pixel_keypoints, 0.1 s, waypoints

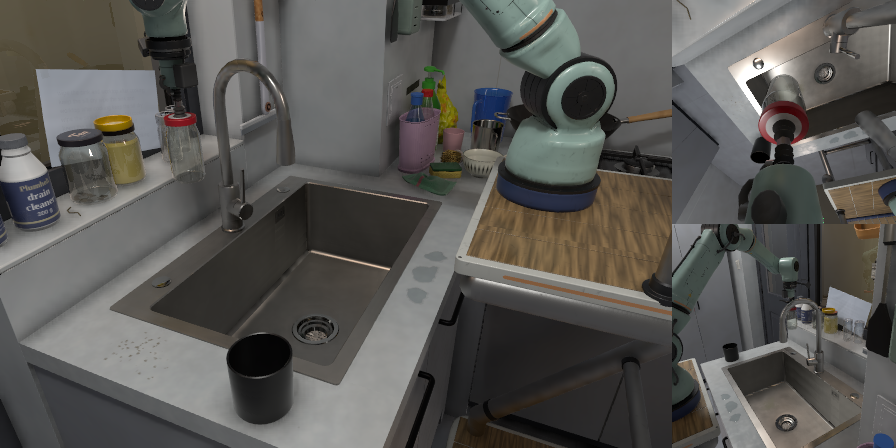R -268 -185 836, 1 89 46, 56 -39 73, 0. Camera 404, 0 -88 -47

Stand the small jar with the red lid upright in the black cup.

R337243450345358452355355453
